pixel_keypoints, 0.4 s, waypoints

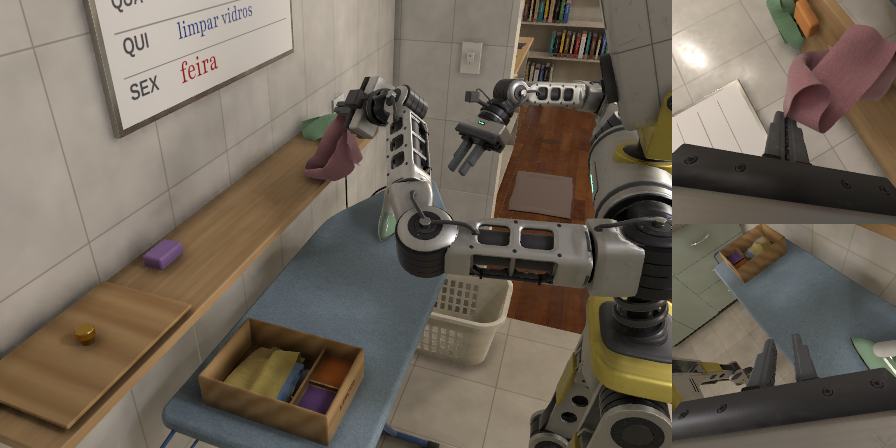R 275 -127 1241, -58 81 -5, -61 -39 69, 20. L 12 -240 1152, -53 -16 83, -40 92 -8, 2. Base. Camera 1653, -2 -87 -50

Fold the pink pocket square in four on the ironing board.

R651350500 L556307474515328473516317473
